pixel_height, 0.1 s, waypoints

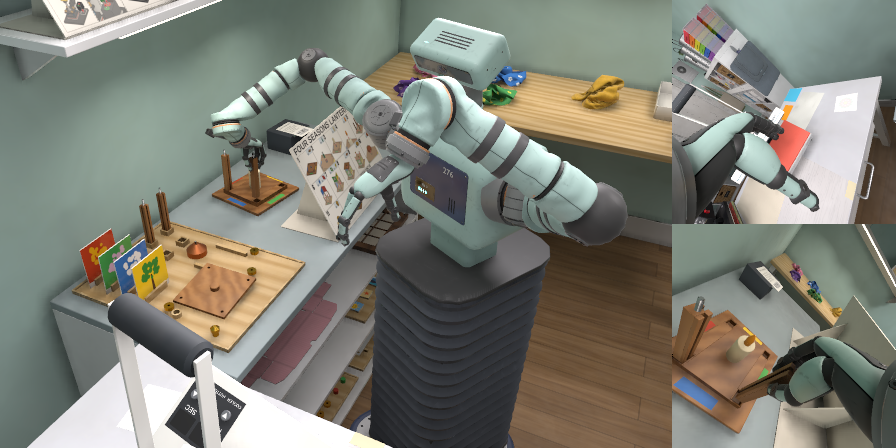R -245 888 1657, 0 100 0, 65 0 76, 13, tips 13 27 104, 21 52 105, 6 53 105. L 51 524 788, 0 100 0, 83 0 55, 81, tips 13 10 103, 18 -89 104, 3 -90 105. Base. Camera 1036, 0 55 83, 100 0 0

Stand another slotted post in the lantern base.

R253168138501498500488t503519493i498490496m499492497 L369225512500500500500 B500500500
